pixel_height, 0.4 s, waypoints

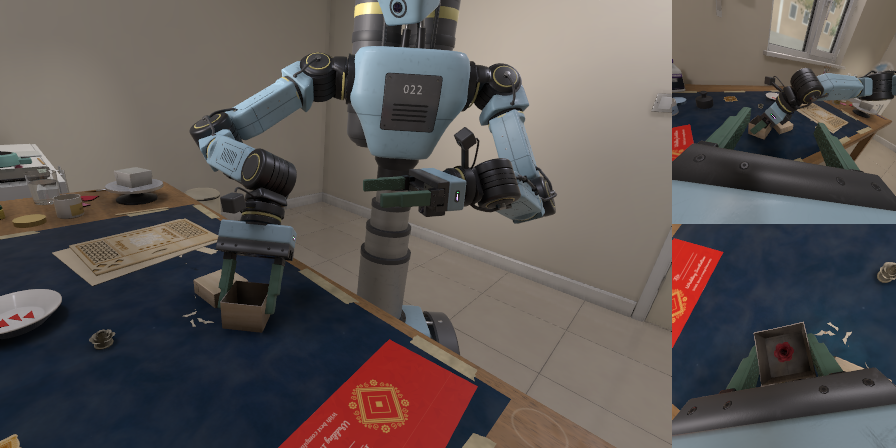R -116 302 433, -6 82 -56, -100 -1 9, 60. L 78 144 530, -98 7 -19, -19 4 98, 89. Camera 332, 2 36 93, 100 -6 0

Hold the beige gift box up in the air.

R253286060500500499497 L372196180
